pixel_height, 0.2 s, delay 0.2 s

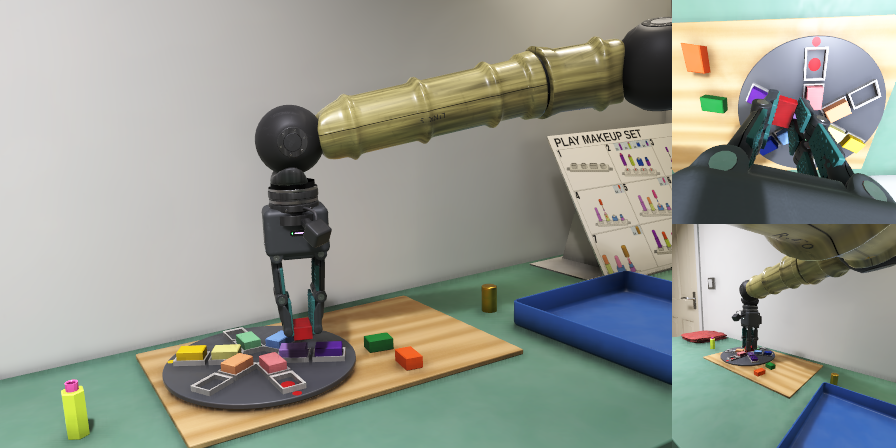R -61 287 819, 0 100 0, -99 0 -16, 24. Camera 371, -1 20 98, 100 5 0

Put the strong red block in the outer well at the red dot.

R286338076499469500492
